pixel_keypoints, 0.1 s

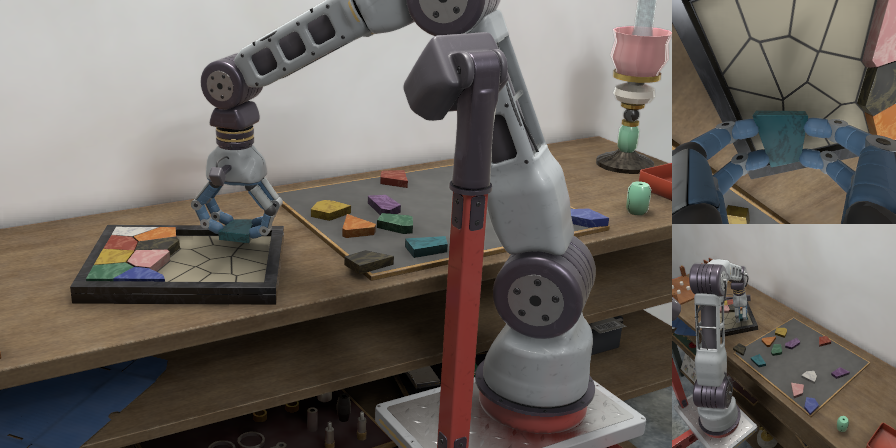R -159 12 1481, 0 93 38, -97 -10 22, 43, tips 18 -32 132, 18 28 130, -18 24 130, -18 -24 130. Camera 620, 1 -93 -38

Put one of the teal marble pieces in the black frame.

R399408500416514501388510499t500511495i500483493m500484493r500516492
